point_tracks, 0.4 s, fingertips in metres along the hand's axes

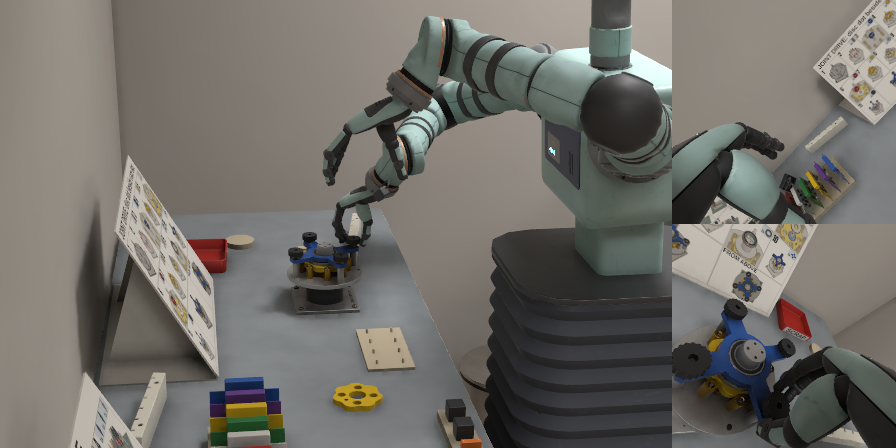R 32 28 2117, 0 94 34, -85 -18 50, 29, tips 13 18 104, 18 60 105, 3 60 105. L 42 -68 1533, -1 94 34, 99 -3 11, 81, tips 13 10 103, 18 -89 104, 3 -90 105. Base. Camera 859, 0 -94 -34
0: (352.5, 177.1, 2.077)
1: (363.1, 240.2, 2.105)
2: (340.8, 235.3, 2.130)
3 thumb: (0.013, 0.018, 0.104)
4 index: (0.018, 0.060, 0.105)
5 middle: (0.003, 0.060, 0.105)
10: (366.8, 87.5, 1.492)
11: (401.8, 172.5, 1.538)
12: (328.9, 174.6, 1.527)
13 thumb: (0.013, 0.010, 0.103)
14 index: (0.018, -0.089, 0.104)
15 middle: (0.003, -0.090, 0.105)
base: (0.000, 0.000, 0.000)

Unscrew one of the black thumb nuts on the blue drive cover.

0: (352.8, 177.1, 2.077)
1: (358.7, 238.6, 2.113)
2: (346.0, 236.8, 2.122)
3 thumb: (0.015, 0.042, 0.097)
4 index: (0.017, 0.043, 0.101)
5 middle: (0.004, 0.050, 0.102)
10: (367.0, 87.4, 1.492)
11: (401.9, 172.5, 1.538)
12: (329.0, 174.5, 1.527)
